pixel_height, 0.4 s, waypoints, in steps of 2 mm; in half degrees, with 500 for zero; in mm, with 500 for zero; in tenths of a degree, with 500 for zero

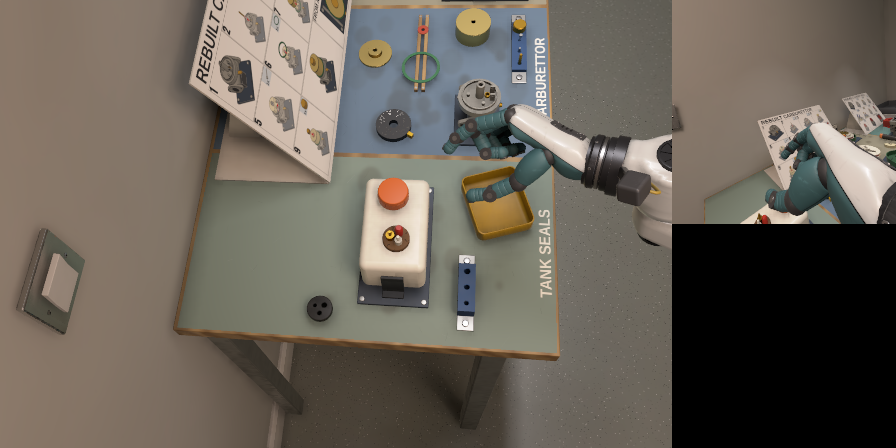R 67 718 402, -85 51 -13, -39 -44 81, 31, tips 15 13 125, 15 75 126, 6 44 74, -10 40 66, -22 39 59. Base. Camera 1815, -11 90 42, 99 12 0

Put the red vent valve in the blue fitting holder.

R458154546515515512482t500512500i500488500m500500500r500500500l500500500 B500500500
